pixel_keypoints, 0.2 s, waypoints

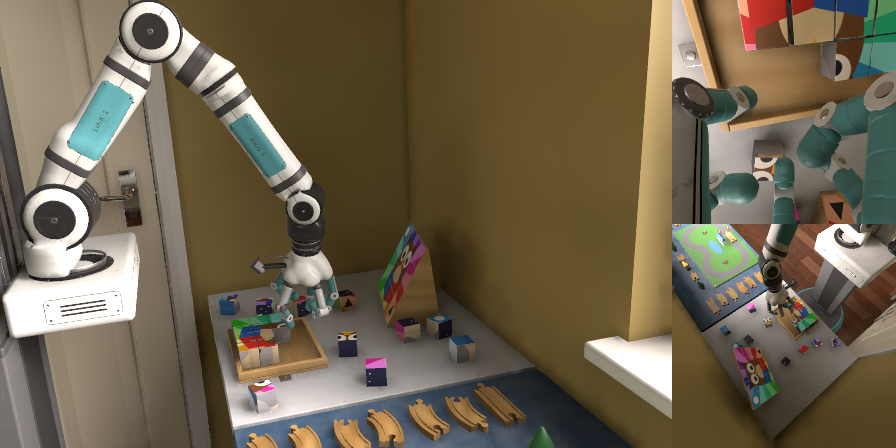R -60 185 1324, -1 89 45, 70 -31 64, 51, tips 0 -47 147, 26 -8 108, 16 22 146, -15 21 146, -25 -8 108. Base. Camera 631, -6 -96 -27

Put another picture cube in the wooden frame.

R479554507464637506496622498t500500500i500500500m500500500r500501500l500500500 B500500500
